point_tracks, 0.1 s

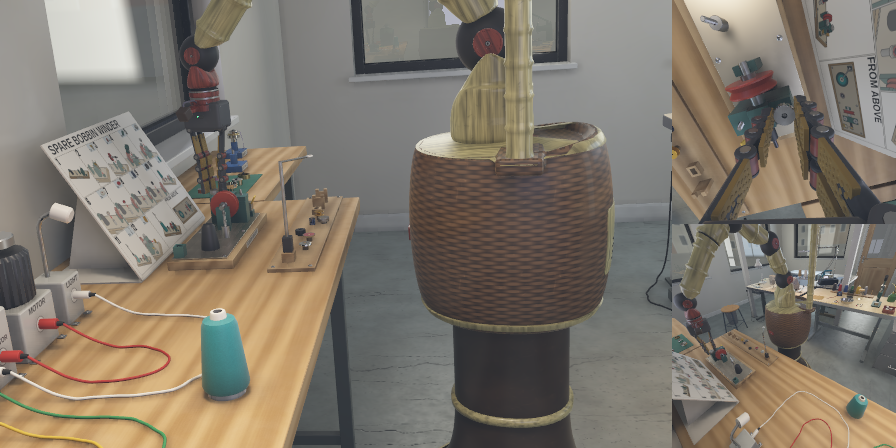R -266 -90 1693, 7 96 28, -92 -4 38, 22. Base. Camera 471, -7 -96 -28
0: (207.4, 127.7, 1.659)
1: (222.4, 182.1, 1.684)
2: (205.7, 181.7, 1.701)
base: (0.000, 0.000, 0.000)

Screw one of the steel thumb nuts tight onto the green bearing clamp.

0: (207.6, 128.0, 1.659)
1: (218.1, 183.2, 1.680)
2: (209.7, 181.2, 1.705)
